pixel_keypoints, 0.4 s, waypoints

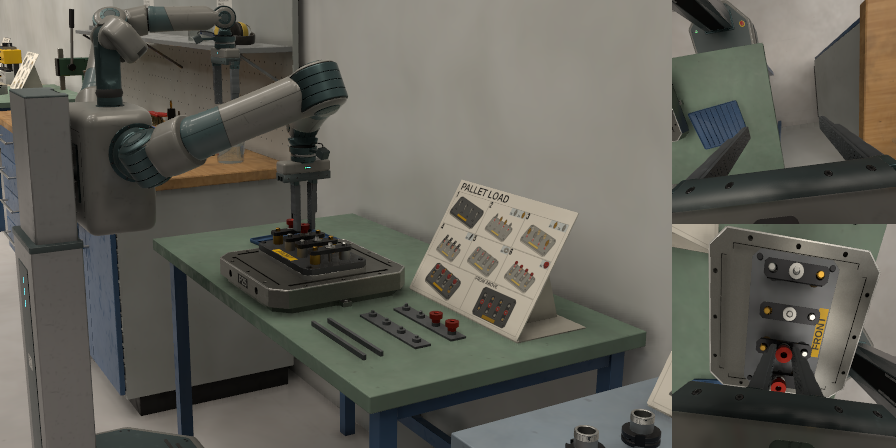R -80 3 2305, 1 97 24, -88 12 -46, 29. L -343 -382 2856, 0 97 24, -47 -21 86, 128. Base. Camera 703, 0 -97 -24

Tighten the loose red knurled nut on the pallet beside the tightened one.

R467431500475496505460503495 L389259500 B500500500
